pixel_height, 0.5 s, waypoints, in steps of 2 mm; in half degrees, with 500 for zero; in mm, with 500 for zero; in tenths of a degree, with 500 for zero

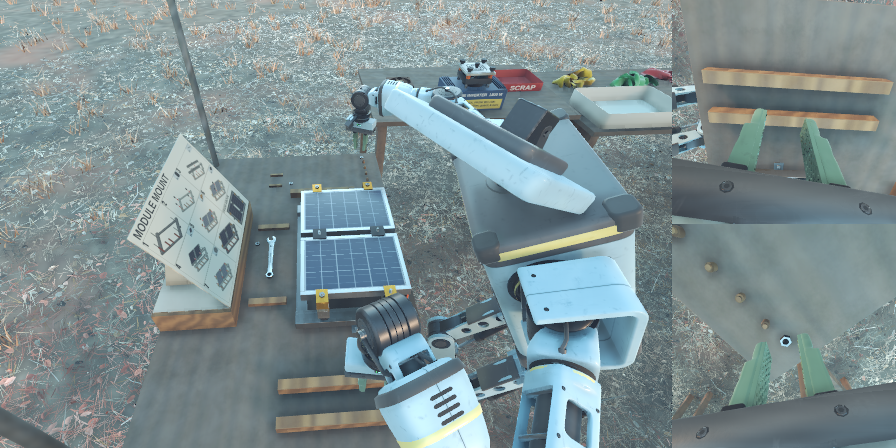R 96 773 1288, 0 100 -1, -92 0 40, 27. L 68 655 271, -1 100 1, -100 -1 9, 34. Base. Camera 1643, 0 69 73, 100 0 0

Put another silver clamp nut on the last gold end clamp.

R360146427501491500500 L374384494500500500500 B500500500
